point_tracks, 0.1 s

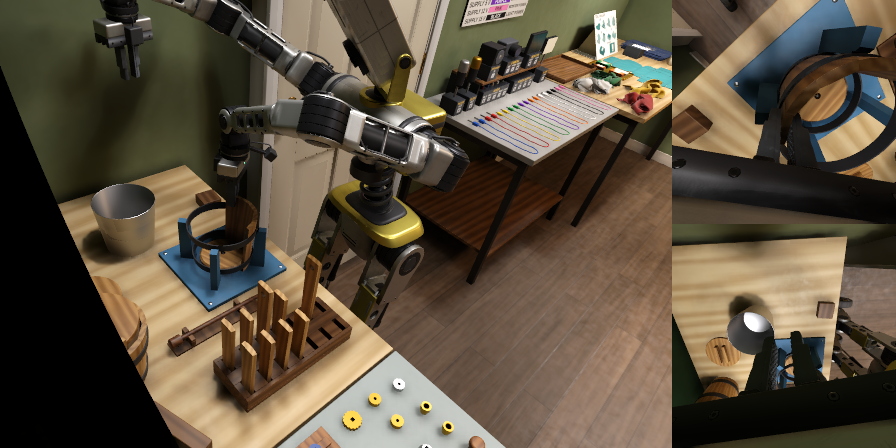R -476 -349 1083, -14 77 62, 57 -45 68, 16. L -256 -60 1162, -15 83 54, -10 53 -84, 9. Base. Camera 864, 14 -77 -62
0: (121.4, 17.6, 1.008)
1: (121.9, 73.6, 1.070)
2: (135.7, 70.0, 1.095)
10: (233.4, 154.8, 1.098)
11: (229.9, 201.6, 1.150)
12: (233.2, 196.0, 1.174)
base: (0.000, 0.000, 0.000)

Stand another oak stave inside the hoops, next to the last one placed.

0: (121.4, 17.5, 1.008)
1: (121.9, 73.5, 1.070)
2: (135.7, 70.0, 1.095)
10: (232.8, 154.5, 1.097)
11: (229.8, 200.5, 1.153)
12: (232.2, 196.6, 1.170)
